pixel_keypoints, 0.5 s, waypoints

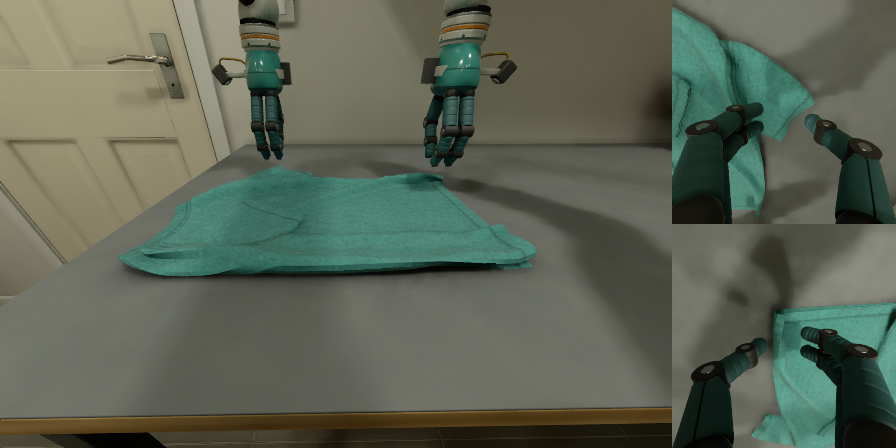R 174 -124 389, 0 86 50, 1 50 -86, 36, tips 0 -27 146, 12 26 146, -12 26 147. L -117 -150 435, 1 85 52, -1 -52 85, 45, tips 0 32 145, 12 -30 146, -12 -31 146. Base. Head 0 32. Camera 161, 0 -85 -52

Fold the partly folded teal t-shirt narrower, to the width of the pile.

R611311556588416551601431546t500499499i500500500m500500500 L432309549444405535438417551t500500500i500500500m500500500 B500500500 E499499
